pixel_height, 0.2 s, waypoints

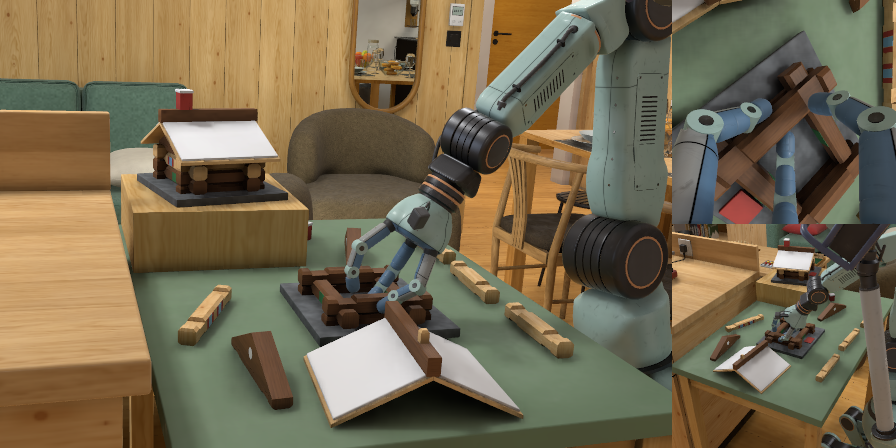R 74 375 1087, -51 84 -21, -66 -22 72, 34, tips 0 -21 147, 28 16 147, -18 12 146. Base. Camera 426, 1 25 97, 100 -6 0

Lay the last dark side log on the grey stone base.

R374293052500500500514t500489499i506503500m492504500 B500500500
